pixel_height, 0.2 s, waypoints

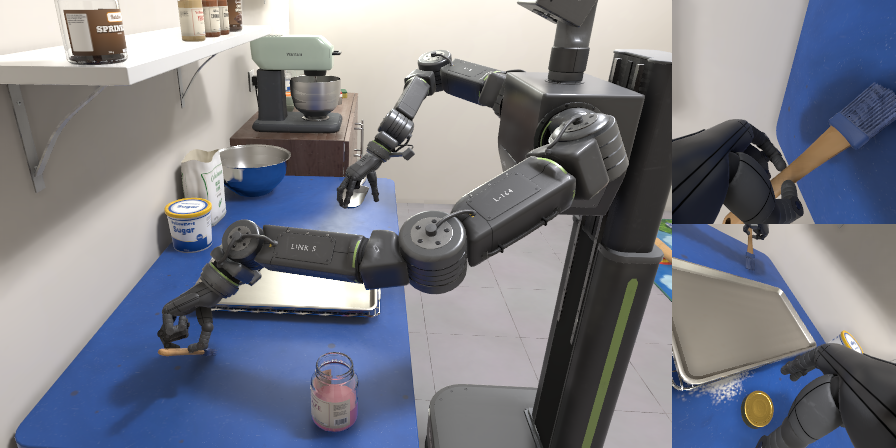R 60 468 1159, -2 100 0, -90 -2 -43, 80, tips 13 -7 104, 20 84 106, 5 86 105, -8 34 55, -18 33 49. L -242 518 632, -4 82 -57, 100 0 -8, 5, tips 15 -27 90, 15 -52 92, 5 -37 55, -8 -36 49, -18 -35 44. Camera 599, 0 42 91, 100 0 0

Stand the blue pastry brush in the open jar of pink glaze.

R359200131500500500499t500501500i500502500m500500500r500500500l500500500 L182352082500501500495t500495498i501505497m500499498r500500499l500500499
